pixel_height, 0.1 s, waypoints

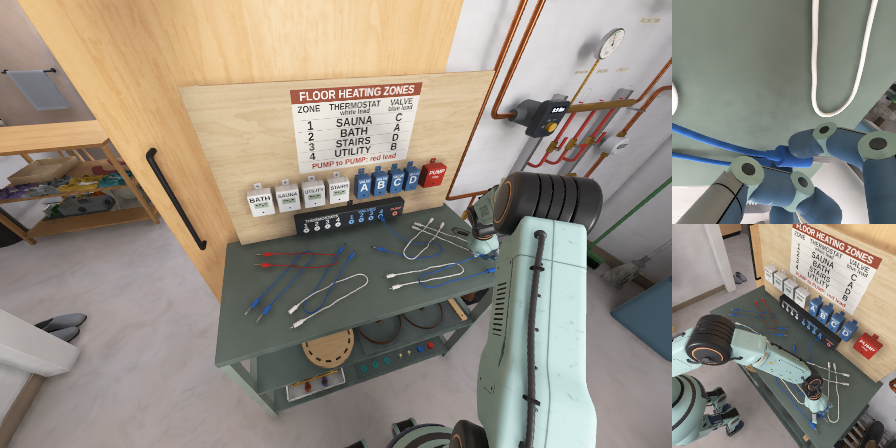R 545 649 549, 41 90 12, 87 -43 25, 21, tips 0 28 100, 14 5 134, -12 4 134. Base. Camera 685, 0 66 75, 100 0 0

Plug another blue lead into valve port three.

R465254056500473501486t500500501i491498495m508499496 B500500500
